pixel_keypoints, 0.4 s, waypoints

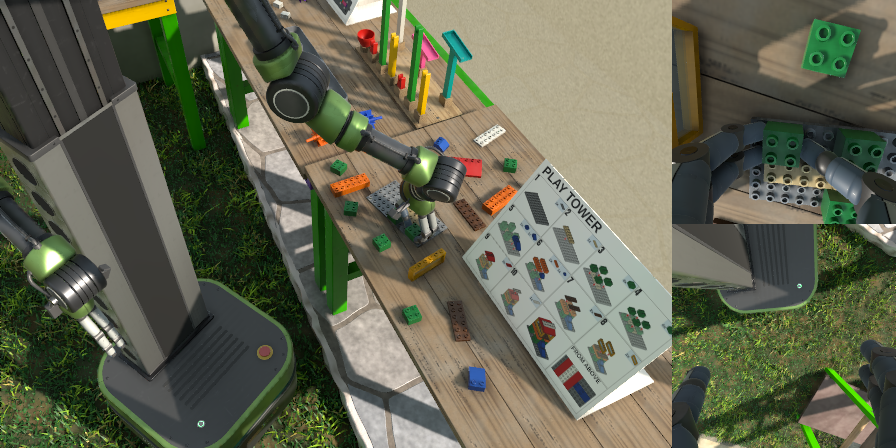R -487 203 1236, 0 62 79, 80 47 -37, 126, tips 0 -75 146, 12 74 147, -12 74 147. L 184 13 1463, 4 65 76, -60 -59 53, 25, tips 0 20 142, 12 -22 146, -12 -22 146. Base. Camera 1942, 0 -62 -79

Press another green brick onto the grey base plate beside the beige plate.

R235603500i500500500m500500500 L575464515569510511577521516t500473488i500524491m500524491 B500500500
